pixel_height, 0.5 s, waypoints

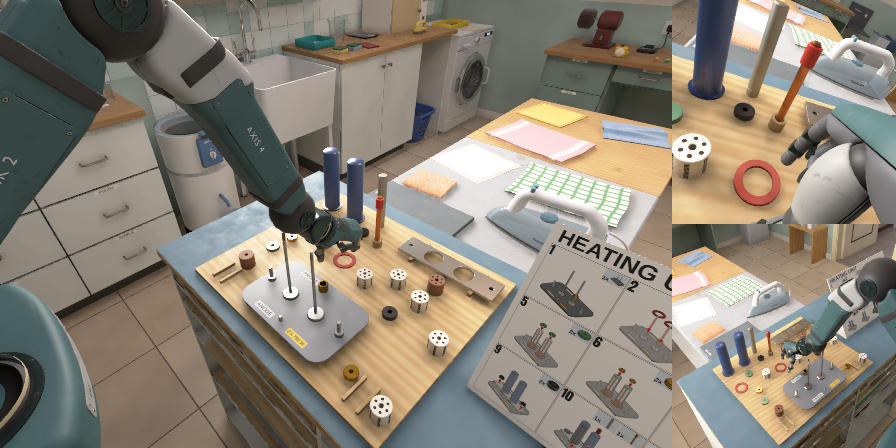R -4 534 612, -13 95 28, 92 0 40, 42, tips 15 8 125, 15 85 125, 6 44 74. Base. Camera 592, -1 60 80, 100 2 0

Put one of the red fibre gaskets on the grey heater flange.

R342253032500499500499t499501499i500500500m500500500
